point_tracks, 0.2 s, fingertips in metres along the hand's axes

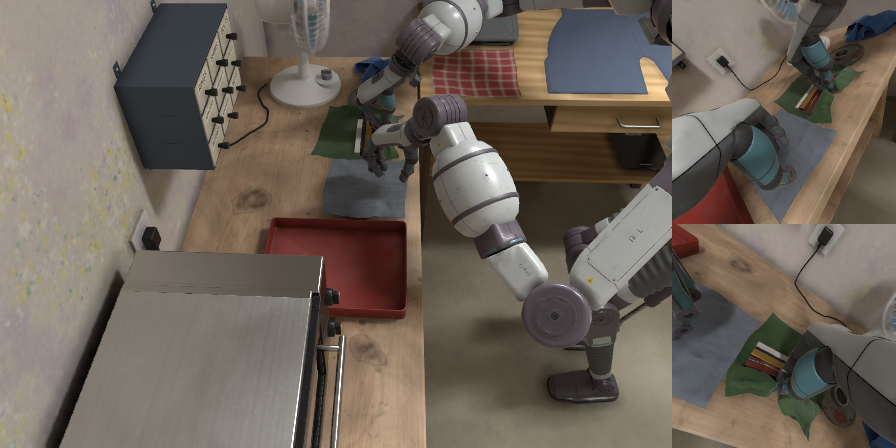R 115 -259 1572, 18 67 72, -97 1 24, 0, tips 18 47 154, 26 62 154, 6 61 155. L 135 -127 1422, 5 68 74, 82 39 -41, 38, tips 21 -29 154, 30 -87 155, 6 -86 154. Base. Camera 1855, -4 -67 -74
0: (372.7, 86.4, 1.486)
1: (382.6, 124.4, 1.570)
2: (375.1, 124.8, 1.575)
3 thumb: (0.018, 0.047, 0.154)
4 index: (0.026, 0.062, 0.154)
5 middle: (0.006, 0.061, 0.155)
10: (393.0, 129.8, 1.334)
11: (402.3, 174.0, 1.410)
12: (381.3, 165.5, 1.434)
13 thumb: (0.021, -0.029, 0.154)
14 index: (0.030, -0.087, 0.155)
15 middle: (0.006, -0.086, 0.154)
base: (0.000, 0.000, 0.000)

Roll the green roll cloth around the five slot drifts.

0: (371.0, 86.0, 1.486)
1: (381.5, 124.1, 1.569)
2: (374.0, 124.5, 1.574)
3 thumb: (0.024, 0.076, 0.143)
4 index: (0.029, 0.045, 0.148)
5 middle: (0.007, 0.053, 0.151)
10: (393.0, 129.9, 1.334)
11: (402.3, 174.1, 1.410)
12: (381.3, 165.5, 1.434)
15 middle: (0.006, -0.087, 0.154)
